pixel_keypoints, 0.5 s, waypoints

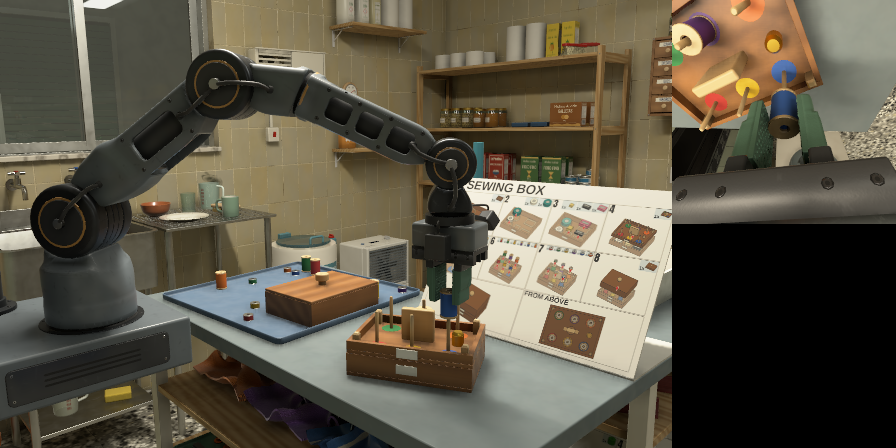R 165 100 847, 2 99 17, 81 8 -59, 25. Base. Camera 381, -2 -99 -17

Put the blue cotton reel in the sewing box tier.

R613509505599626504625633507 B500500500
